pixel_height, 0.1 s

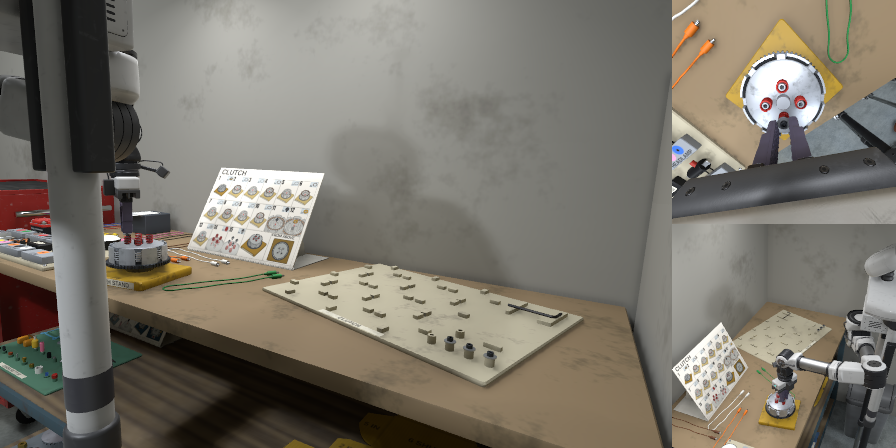R -492 173 997, 0 100 0, 56 0 -83, 16. Base. Camera 299, 1 14 99, 100 -4 0

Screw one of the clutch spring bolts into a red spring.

R126226127500500500484 B500500500
